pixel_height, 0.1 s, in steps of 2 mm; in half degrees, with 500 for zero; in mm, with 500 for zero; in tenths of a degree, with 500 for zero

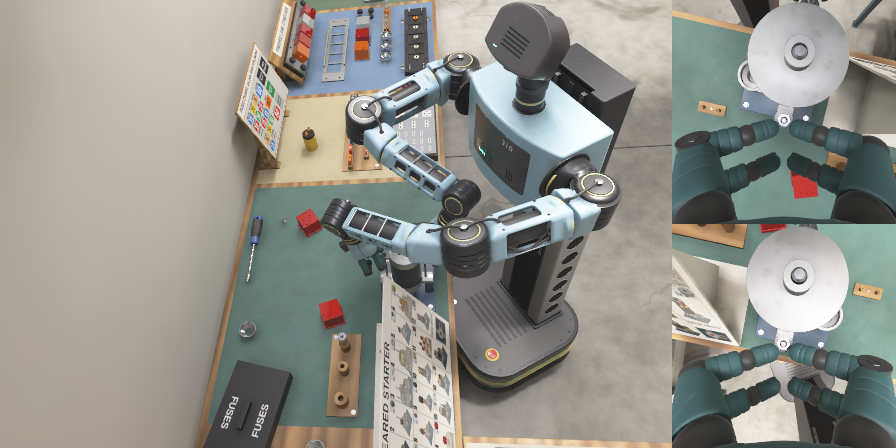R 62 1167 734, -31 95 -4, -14 0 99, 8, tips 19 -12 110, 19 12 110, -19 11 108, -19 -11 109. L -78 1168 735, 31 95 5, 14 1 -99, 8, tips 19 12 110, 19 -12 109, -19 -11 109, -19 11 109. Base. Camera 2124, -13 80 59, 99 16 0

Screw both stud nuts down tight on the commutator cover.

R431253478500488500494t500506499i500495499m500496500r500505500 L377259478500487500493t500494500i500505500m500505500r500495500 B500500500
